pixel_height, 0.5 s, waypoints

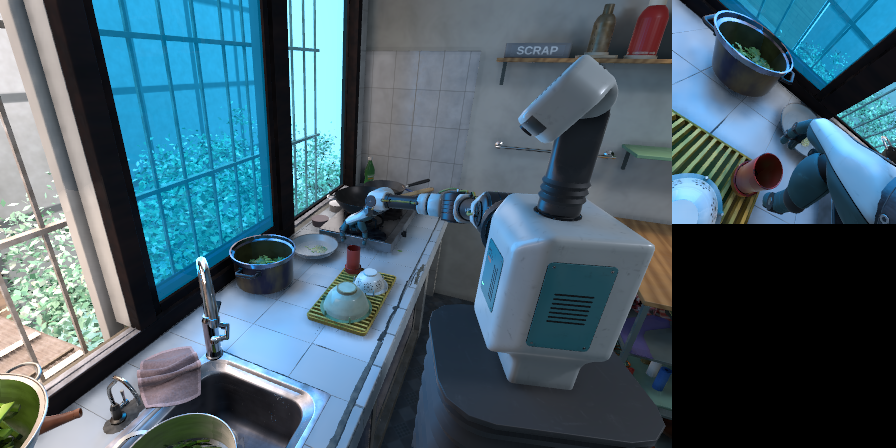R 83 652 1306, 0 100 0, -91 0 41, 72, tips 15 3 124, 24 90 125, 6 91 125, -10 41 65, -22 40 58. Base. Camera 819, 1 41 91, 100 -2 0

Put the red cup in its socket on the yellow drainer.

R353232197500500500501t500500500i500500500m500500500r500500501l501500502 B500500500
